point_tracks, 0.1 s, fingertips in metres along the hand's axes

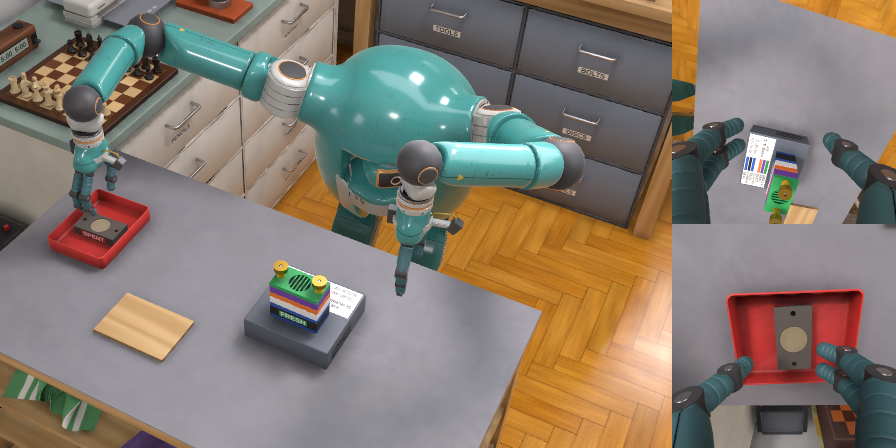R -495 -59 1899, -4 73 68, -41 61 -68, 63, tips 0 -40 145, 12 40 147, -12 40 147. L 123 76 1580, -3 73 68, -27 65 -71, 79, tips 0 49 146, 12 -48 147, -12 -48 147. Base. Camera 1366, 3 -73 -68
0: (89.9, 149.7, 1.818)
1: (109.9, 183.3, 1.927)
2: (86.6, 206.7, 1.871)
3 thumb: (0.000, -0.040, 0.145)
4 index: (0.012, 0.040, 0.147)
5 middle: (-0.012, 0.040, 0.147)
10: (411.9, 215.8, 1.499)
11: (399.7, 286.6, 1.545)
12: (411.7, 247.5, 1.616)
13 thumb: (0.000, 0.049, 0.146)
14 index: (0.012, -0.048, 0.147)
15 middle: (-0.012, -0.048, 0.147)
base: (0.000, 0.000, 0.000)

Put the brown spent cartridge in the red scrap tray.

0: (96.1, 126.1, 1.818)
1: (115.8, 160.9, 1.927)
2: (92.8, 183.7, 1.871)
10: (411.8, 215.7, 1.499)
11: (399.5, 286.6, 1.545)
12: (411.7, 247.3, 1.616)
15 middle: (-0.012, -0.049, 0.147)
